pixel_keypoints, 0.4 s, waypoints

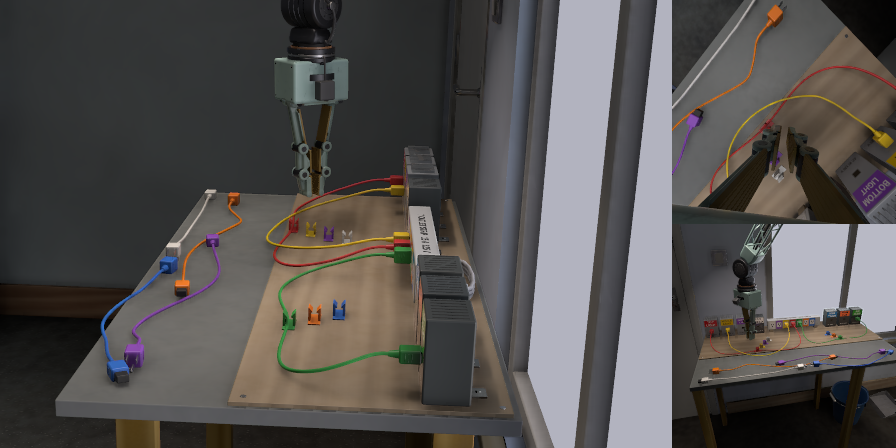R -48 -78 1906, -1 96 27, 86 -14 50, 12. Base. Camera 1330, 3 -96 -27

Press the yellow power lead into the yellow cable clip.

R436373473426467477444467469 B500500500
